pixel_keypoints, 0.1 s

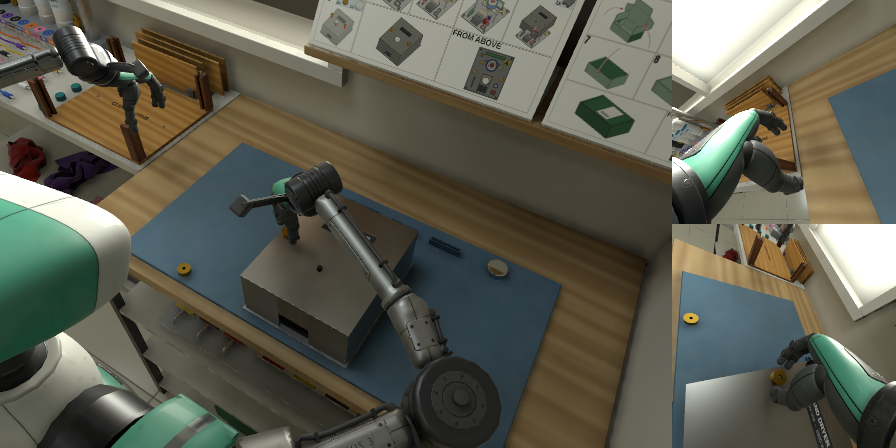R -86 7 898, -3 66 75, -33 -71 62, 35, tips 15 21 124, 24 71 125, 6 71 125, -10 40 66, -21 39 59. L -397 -229 1042, -3 67 74, -28 71 -65, 79, tips 14 0 124, 24 -94 125, 7 -94 126, -10 -40 66, -22 -39 60. Base. Camera 811, 4 -66 -75

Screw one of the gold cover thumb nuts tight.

R449432500456519502448490498t501500500i500499500m500499500r501500500l500499500 L295258500297357498324315502t500500500i500500500r500500499l500500500 B500500500
